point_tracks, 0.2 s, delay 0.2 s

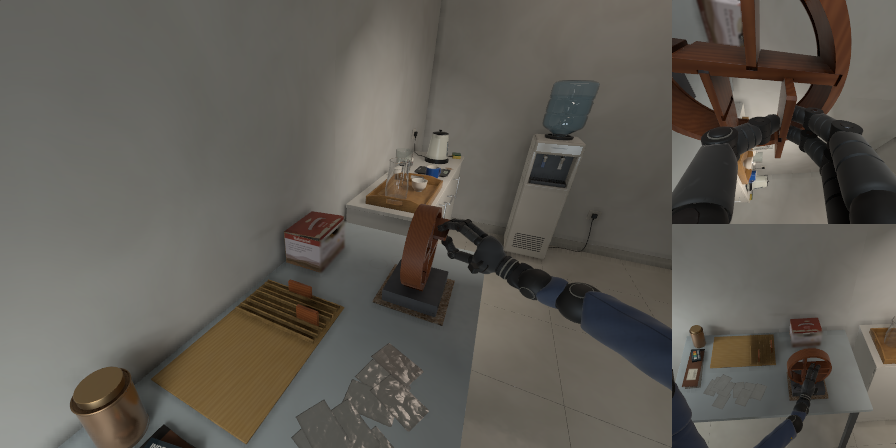R 332 23 904, -60 -48 64, 6 -83 -56, 4, tips 0 -15 176, 15 12 177, -15 11 178. Base. Camera 657, 0 -89 -45
0: (480.9, 251.9, 0.828)
1: (443.6, 233.8, 0.911)
2: (445.8, 227.2, 0.898)
3: (0.000, -0.015, 0.176)
4: (0.015, 0.012, 0.177)
5: (-0.015, 0.011, 0.178)
base: (0.000, 0.000, 0.000)

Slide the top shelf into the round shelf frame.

0: (470.1, 249.4, 0.839)
1: (434.4, 231.3, 0.922)
2: (436.0, 225.9, 0.911)
3: (0.000, 0.000, 0.169)
4: (0.015, 0.001, 0.173)
5: (-0.015, -0.001, 0.173)
